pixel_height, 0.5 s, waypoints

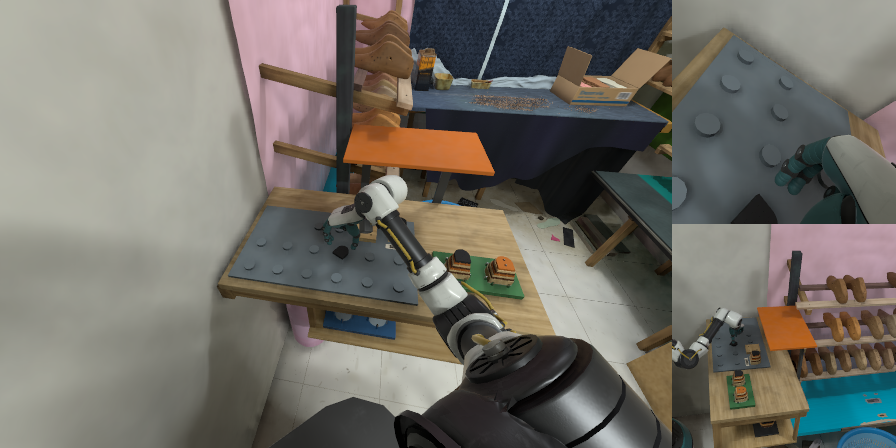R 15 563 514, 0 100 0, -93 0 37, 54, tips 15 12 125, 23 81 126, 6 82 126, -10 40 66, -22 39 59. Base. Head -31 44. Camera 624, 0 69 72, 100 0 0

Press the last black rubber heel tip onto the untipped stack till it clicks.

R341241065500575500501t500500500i500500500m500500500r500500500l500500500 B500500500
